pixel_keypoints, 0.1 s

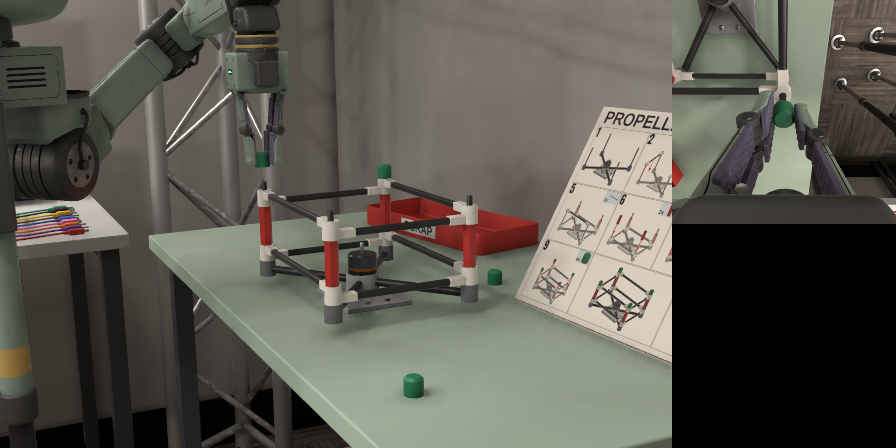R -111 -106 1397, 3 98 21, -92 11 -37, 20. Base. Camera 389, -3 -98 -21

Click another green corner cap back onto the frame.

R424275495434397492422398498 B500500500
